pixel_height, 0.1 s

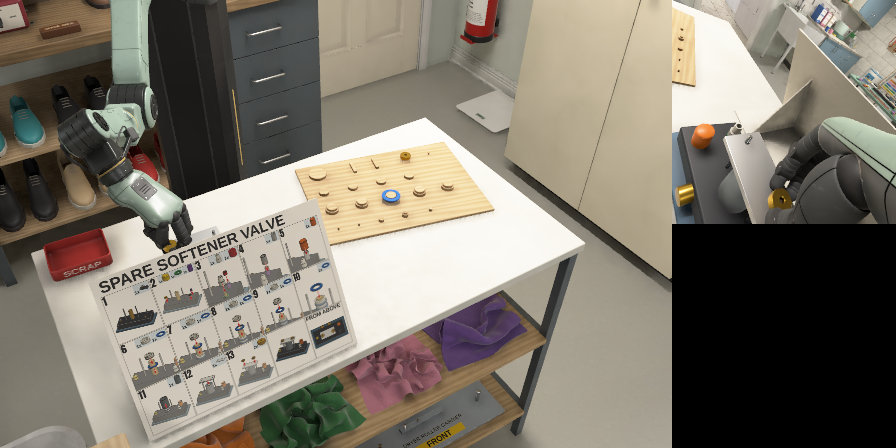R -335 885 957, -1 100 0, 90 1 -44, 18, tips 19 37 148, 31 74 150, 7 75 150, -14 50 68. Base. Camera 1042, -1 66 75, 100 1 0

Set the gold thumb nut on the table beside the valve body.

R168241158501461499485t501517495i499491497m501492496r500500500 B500500500
